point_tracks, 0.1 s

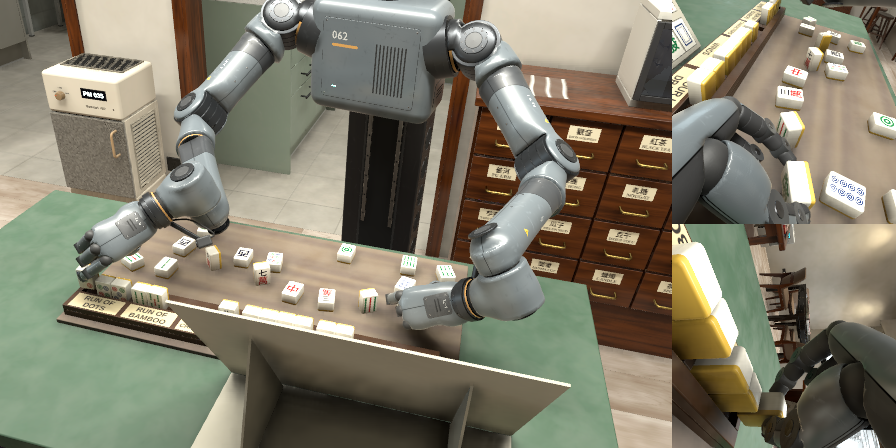R -416 74 967, -76 47 46, -35 30 -89, 7, tips 18 29 123, 25 60 124, 6 45 63, -14 43 56. L 127 134 988, -8 19 98, 97 -20 12, 20, tips 17 -20 124, 26 -70 125, 6 -45 63, -14 -43 56. Base. Camera 675, 5 -84 -53
0: (130.2, 234.3, 0.911)
1: (93.8, 263.9, 0.979)
2: (82.0, 269.9, 0.955)
3: (0.018, 0.029, 0.123)
4: (0.025, 0.060, 0.124)
5: (0.006, 0.045, 0.063)
6: (-0.014, 0.043, 0.056)
10: (425.5, 296.7, 0.871)
11: (420.3, 298.5, 0.991)
12: (397.8, 303.5, 0.986)
13: (0.017, -0.020, 0.124)
14: (0.026, -0.070, 0.125)
15: (0.006, -0.045, 0.063)
16: (-0.014, -0.043, 0.056)
base: (0.000, 0.000, 0.000)

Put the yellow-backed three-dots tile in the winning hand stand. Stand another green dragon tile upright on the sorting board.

0: (130.3, 234.7, 0.912)
1: (92.7, 264.9, 0.977)
2: (84.0, 269.4, 0.959)
3: (0.020, 0.041, 0.120)
4: (0.024, 0.049, 0.120)
6: (-0.013, 0.043, 0.056)
10: (425.4, 296.8, 0.872)
11: (416.4, 299.7, 0.991)
12: (402.3, 302.8, 0.988)
13: (0.019, -0.032, 0.122)
14: (0.025, -0.058, 0.122)
16: (-0.013, -0.043, 0.056)
